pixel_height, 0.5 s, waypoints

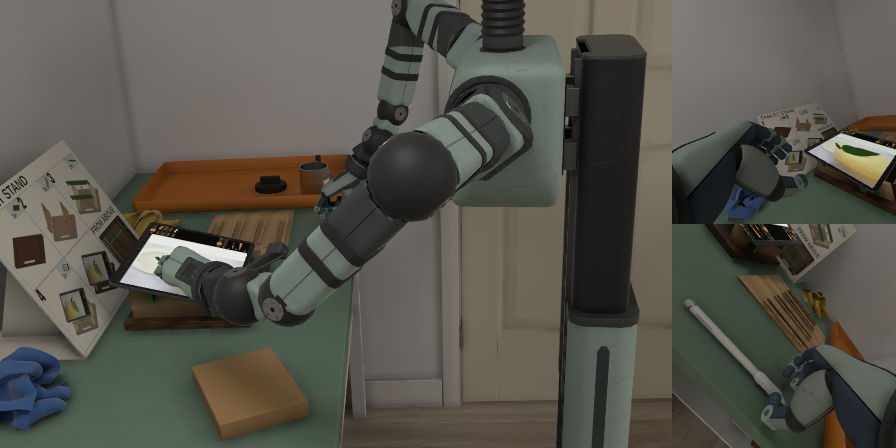R -39 676 1725, -1 100 -1, -100 -1 5, 15, tips 14 20 91, 14 59 91, 5 36 62, -8 34 55. L -234 494 1073, -12 60 79, 81 51 -27, 33, tips 13 -16 104, 18 -61 105, 3 -62 105, -11 -62 102. Base. Camera 688, -2 37 93, 100 6 0

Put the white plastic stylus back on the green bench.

R334179108501500500500t500500500i500499500m500500500r500500500 L194275195500500500499t500500500 B500500500
